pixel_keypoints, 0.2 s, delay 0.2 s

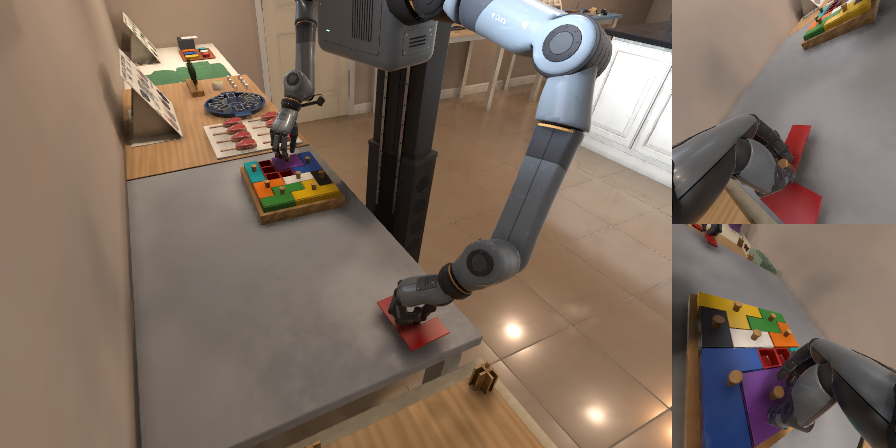R -159 -235 1280, -3 82 57, -43 51 -75, 37, tips 17 17 124, 26 70 125, 6 71 124, -13 41 67. L 154 188 788, 0 79 61, 97 16 -20, 5, tips 17 -36 123, 25 -59 124, 6 -57 124, -13 -40 60. Base. Camera 674, 0 -80 -61

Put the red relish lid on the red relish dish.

R436313459443365459435373464t500506500i500500500m500501500r500500499 L571517488570587490560584488t502486495i500506498m500507497r500499498 B500500500
